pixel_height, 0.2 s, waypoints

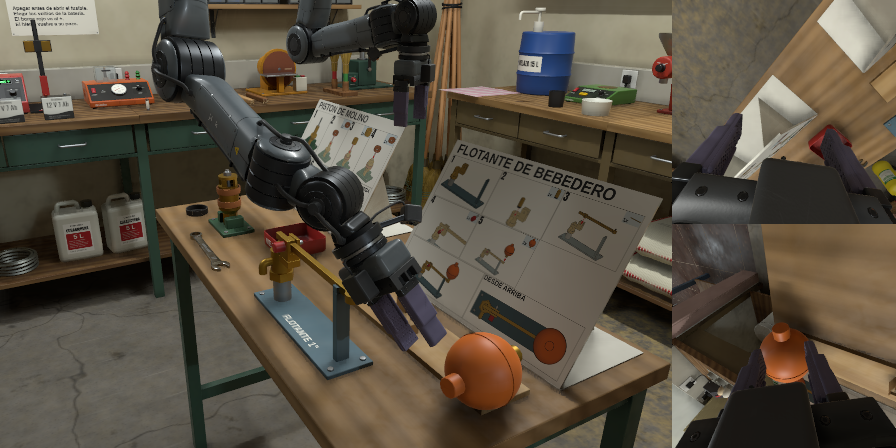R 107 390 620, 55 80 -25, -50 56 66, 47. L 165 227 1247, 0 100 0, -51 0 -86, 94. Base. Camera 510, 0 36 93, 100 0 0

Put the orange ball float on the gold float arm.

R435365086500501502500 L410116283500500500500 B500500500
